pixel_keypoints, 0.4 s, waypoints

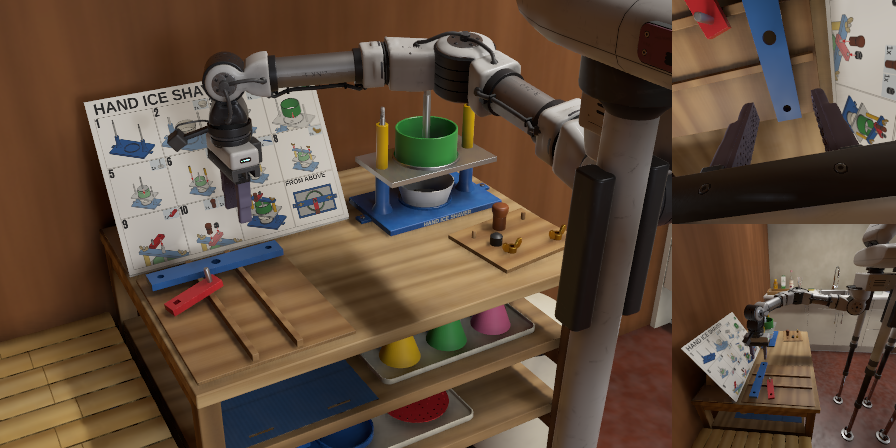R -162 -26 1379, 3 88 47, -47 -40 79, 50. Camera 740, -2 -88 -47

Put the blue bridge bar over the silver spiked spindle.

R370408490385521490370495491
